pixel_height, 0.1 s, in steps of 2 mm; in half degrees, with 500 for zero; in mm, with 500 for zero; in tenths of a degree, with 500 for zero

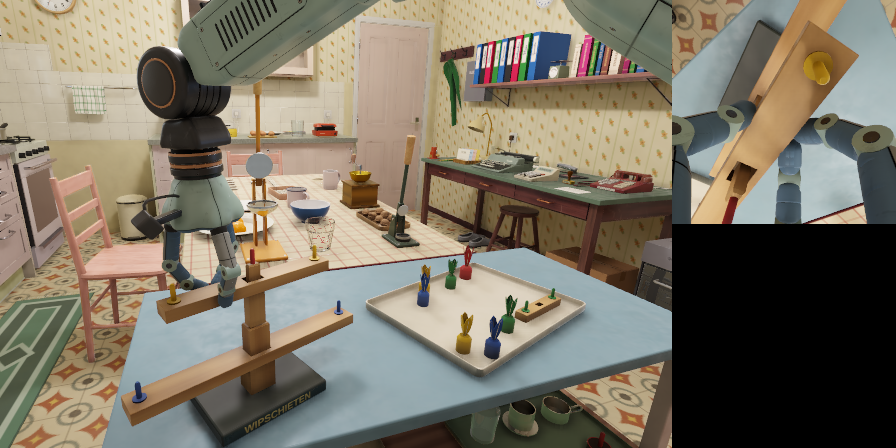R -156 229 467, 5 100 2, -66 2 75, 23, tips 0 -30 146, 9 11 142, -9 11 142. Base. Camera 1177, 0 29 96, 100 -2 0

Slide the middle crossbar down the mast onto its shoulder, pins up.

R214297466499500501485t500532484i503478494m499478493 B500500500
